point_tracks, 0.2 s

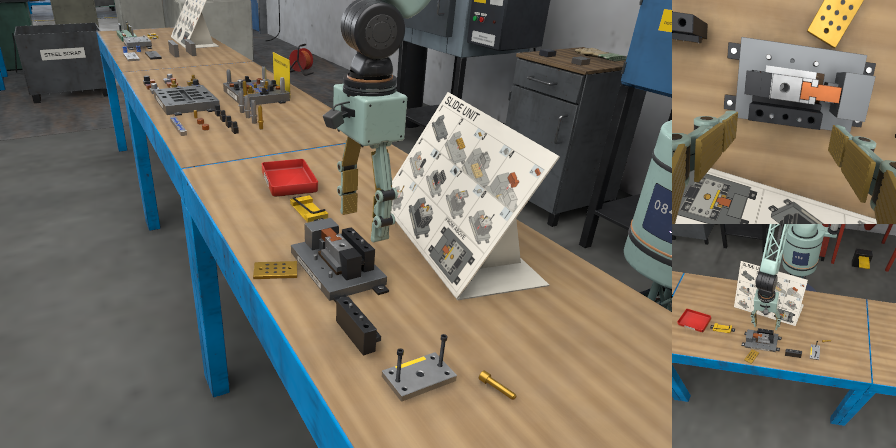R 53 -14 1021, -1 88 47, -44 -43 79, 109. Camera 580, 1 -88 -47
0: (365.5, 155.8, 0.965)
1: (380.2, 230.7, 0.970)
2: (347.3, 202.0, 1.072)

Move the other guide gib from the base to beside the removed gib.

0: (365.1, 166.3, 0.974)
1: (379.6, 240.4, 0.980)
2: (347.0, 210.9, 1.082)
